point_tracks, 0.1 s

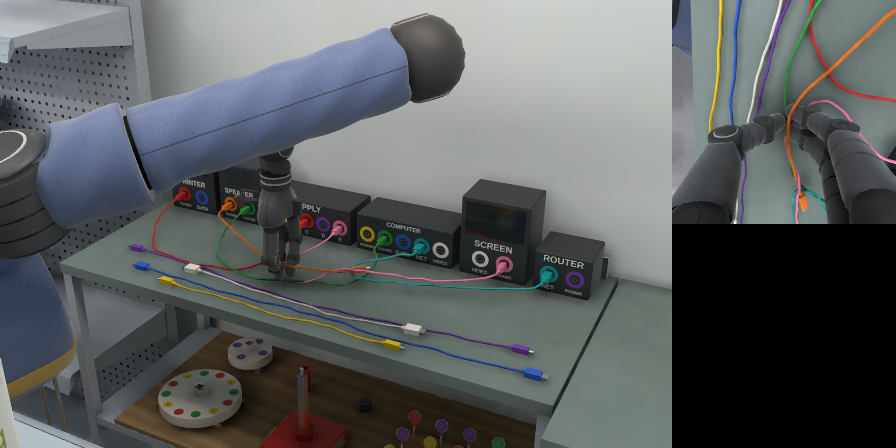R -109 87 1676, 2 90 44, 31 -42 85, 0, tips 0 -10 176, 15 11 178, -15 11 178. Base. Camera 824, -2 -91 -42
0: (276.8, 212.1, 1.623)
1: (278.1, 269.2, 1.667)
2: (281.8, 264.5, 1.684)
3: (0.000, -0.010, 0.176)
4: (0.015, 0.011, 0.178)
5: (-0.015, 0.011, 0.178)
base: (0.000, 0.000, 0.000)

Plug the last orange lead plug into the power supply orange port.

0: (262.0, 208.1, 1.620)
1: (263.5, 265.7, 1.663)
2: (266.7, 261.1, 1.681)
4: (0.015, 0.010, 0.178)
5: (-0.015, 0.010, 0.178)
